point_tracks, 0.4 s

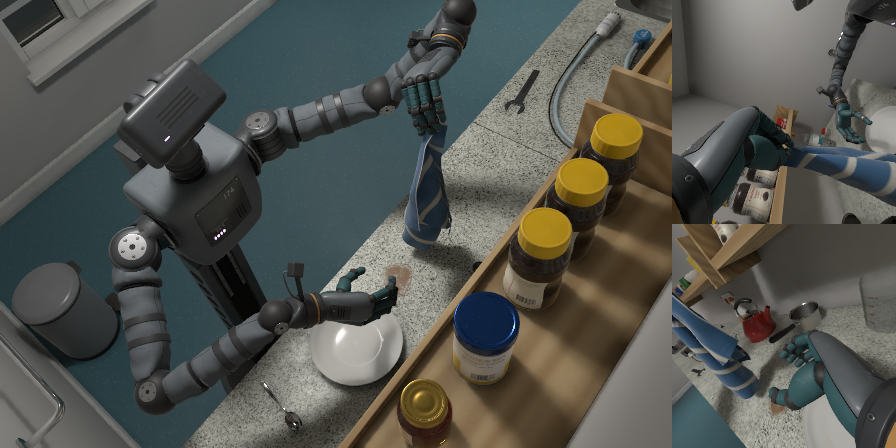R 78 106 1189, 48 -44 76, 87 32 -37, 50, tips 15 15 124, 21 79 125, 4 79 125, -13 79 122, -28 82 109. L 159 -171 1060, 15 98 13, 78 -19 59, 0, tips 14 -38 125, 22 -52 126, 3 -48 126, -13 -47 122, -28 -49 109. Camera 2136, -14 -56 -82
0: (345.9, 309.4, 1.098)
1: (358.7, 270.1, 1.202)
2: (390.4, 282.7, 1.176)
3: (0.015, 0.015, 0.124)
4: (0.021, 0.079, 0.125)
5: (0.004, 0.079, 0.125)
6: (-0.013, 0.079, 0.122)
7: (-0.028, 0.082, 0.109)
10: (416.4, 56.9, 1.045)
11: (429.1, 125.5, 1.066)
12: (421.2, 126.6, 1.054)
13: (0.014, -0.038, 0.125)
14: (0.022, -0.052, 0.126)
15: (0.003, -0.048, 0.126)
16: (-0.013, -0.047, 0.122)
17: (-0.028, -0.049, 0.109)

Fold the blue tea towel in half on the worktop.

0: (348.1, 308.0, 1.100)
1: (360.8, 269.0, 1.204)
2: (392.1, 281.5, 1.179)
3: (0.015, 0.016, 0.124)
5: (0.004, 0.078, 0.125)
6: (-0.013, 0.078, 0.122)
7: (-0.028, 0.081, 0.109)
10: (415.5, 56.8, 1.046)
11: (428.2, 125.4, 1.067)
12: (420.3, 126.5, 1.055)
13: (0.020, -0.078, 0.103)
14: (0.019, -0.028, 0.115)
15: (0.005, -0.037, 0.119)
17: (-0.028, -0.050, 0.109)
